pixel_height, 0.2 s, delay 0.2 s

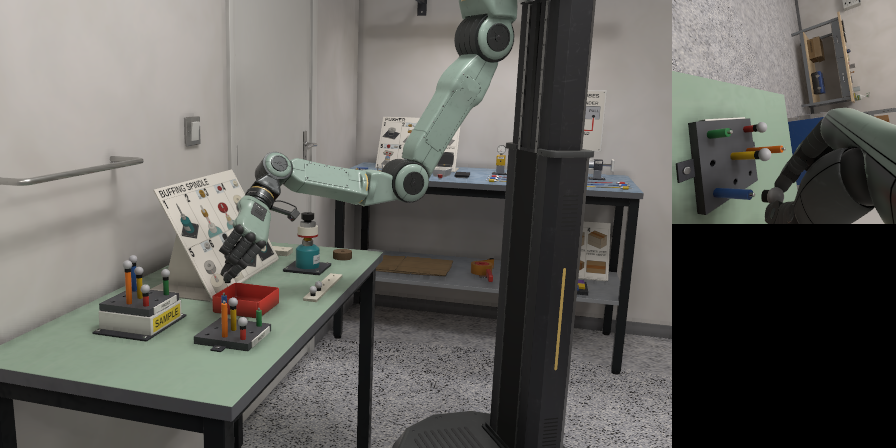R -223 398 1383, -56 82 -15, 25 -1 -97, 4, tips 19 40 149, 21 72 150, 9 54 78, -14 51 69. Base. Camera 523, 0 21 98, 100 -2 0

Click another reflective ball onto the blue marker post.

R225279108499500501496t502506498i501494499m500500500r500500500 B500500500
